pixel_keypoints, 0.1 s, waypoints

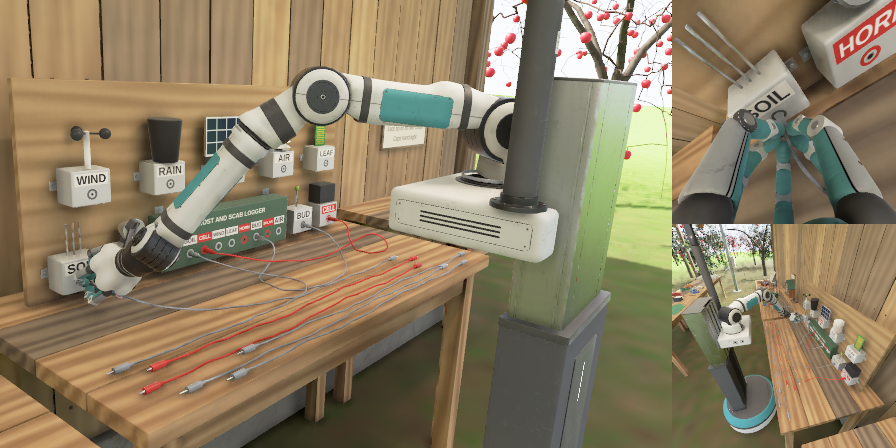R -511 122 1228, -72 31 62, 35 94 -7, 14, tips 0 -13 141, 14 -2 146, 10 13 143, -10 12 143, -13 -3 145. Base. Camera 514, 6 -97 -25

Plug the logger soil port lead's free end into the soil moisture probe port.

R292560488260570489265596488t500499500i500500500m501501500r500500500l498499500 B500500500
